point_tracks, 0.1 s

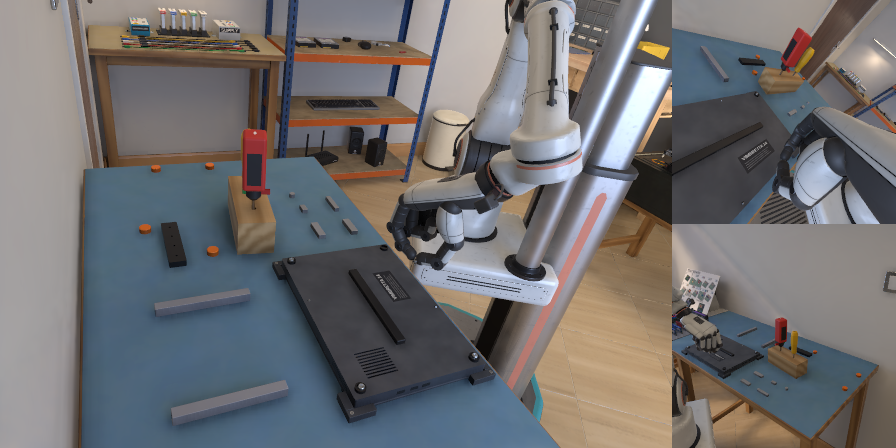R 142 65 840, -13 84 52, -73 -44 53, 0, tips 25 55 155, 26 77 157, 10 63 91, -14 60 82, -31 59 74. Base. Camera 1345, 13 -84 -52
0: (431.3, 200.8, 0.778)
1: (419.8, 262.3, 0.835)
2: (410.6, 256.9, 0.845)
3: (0.025, 0.055, 0.155)
4: (0.026, 0.077, 0.157)
5: (0.010, 0.063, 0.091)
6: (-0.014, 0.060, 0.082)
7: (-0.031, 0.059, 0.074)
base: (0.000, 0.000, 0.000)

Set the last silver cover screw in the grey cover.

0: (430.7, 200.3, 0.778)
1: (419.4, 262.0, 0.835)
2: (410.2, 256.6, 0.846)
3: (0.026, 0.059, 0.153)
4: (0.027, 0.073, 0.154)
6: (-0.014, 0.060, 0.081)
base: (0.022, -0.044, 0.002)
